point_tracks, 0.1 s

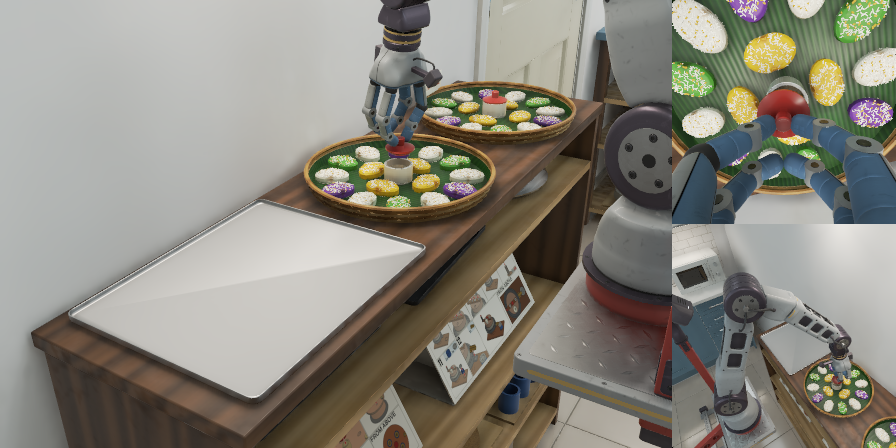R 94 -155 1274, -5 84 54, -78 31 -54, 11, tips 19 -13 147, 18 13 147, -18 7 145, -18 -9 145. Camera 544, -3 -89 -46
0: (398.1, 62.0, 1.209)
1: (398.1, 128.0, 1.282)
2: (384.5, 132.4, 1.266)
3: (0.019, -0.013, 0.147)
4: (0.018, 0.013, 0.147)
5: (-0.018, 0.007, 0.145)
6: (-0.018, -0.009, 0.145)

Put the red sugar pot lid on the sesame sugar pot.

0: (397.8, 63.4, 1.209)
1: (395.4, 130.1, 1.280)
2: (386.6, 133.0, 1.269)
3: (0.019, -0.009, 0.145)
4: (0.018, 0.006, 0.144)
5: (-0.018, 0.006, 0.145)
6: (-0.018, -0.008, 0.144)
